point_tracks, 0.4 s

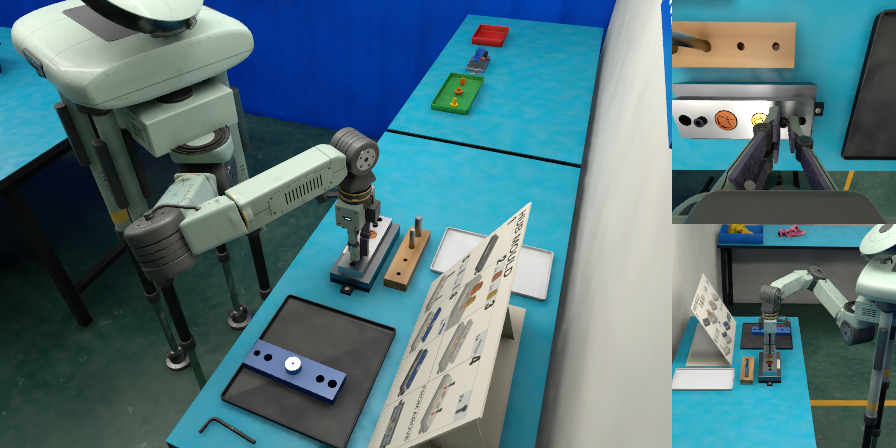R 44 55 1082, 5 76 65, -41 61 -68, 9. Base. Camera 1620, -4 -76 -65
0: (354.6, 204.7, 1.003)
1: (358.3, 244.7, 1.091)
2: (353.1, 253.6, 1.072)
base: (0.000, 0.000, 0.000)

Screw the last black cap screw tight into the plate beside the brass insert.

0: (354.1, 204.8, 1.005)
1: (359.9, 248.3, 1.084)
2: (350.7, 250.0, 1.082)
